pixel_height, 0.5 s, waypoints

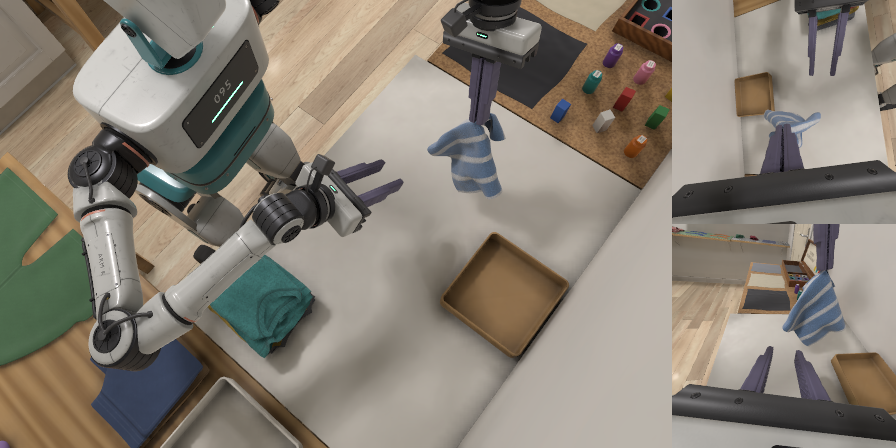R 4 887 421, 64 57 51, 62 1 -78, 40. L 159 777 473, 0 93 -36, -78 22 59, 2. Base. Camera 1065, -9 93 35, 100 10 0

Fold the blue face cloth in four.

R381176176500476500500 L478114287502527495499 B500500500
